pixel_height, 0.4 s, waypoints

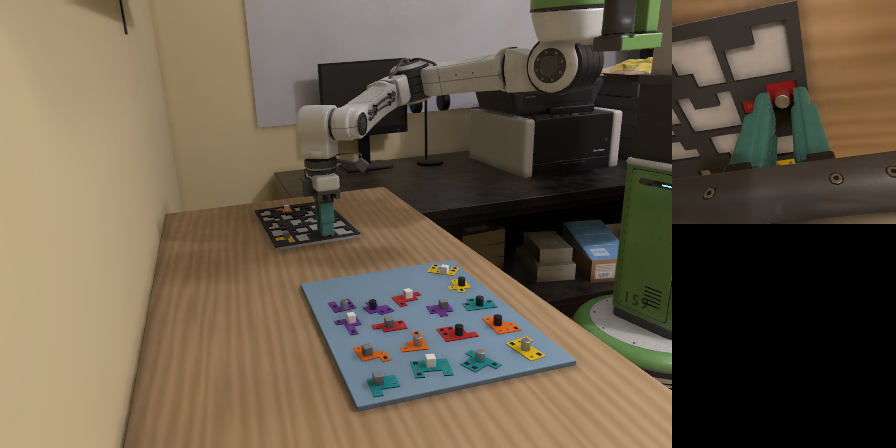R -45 376 1111, 0 100 0, 30 -1 -96, 18. Base. Camera 404, -2 32 95, 100 6 0

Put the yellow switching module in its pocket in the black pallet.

R325218048500499500500 B500500500
